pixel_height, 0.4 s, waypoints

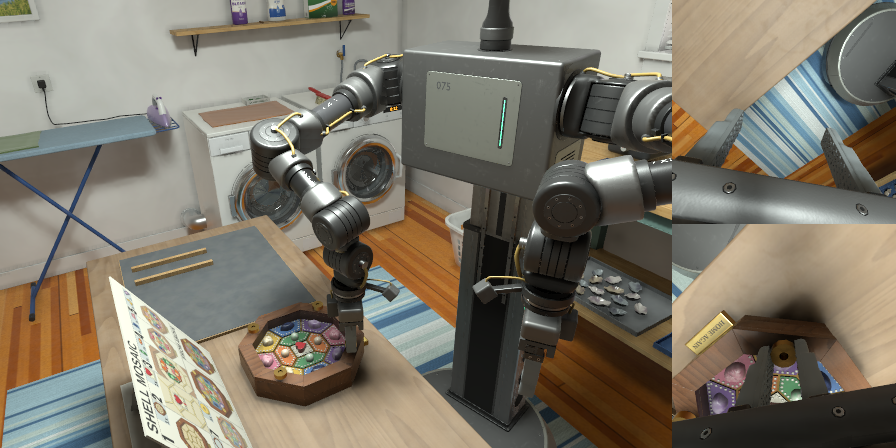R -1 688 800, -1 100 0, 4 0 -100, 23. L 272 549 565, -3 100 1, 42 0 91, 80. Base. Camera 763, -2 46 89, 100 5 0

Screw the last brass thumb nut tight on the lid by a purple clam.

R350340075499602500477 L529366213501501500500 B500500500
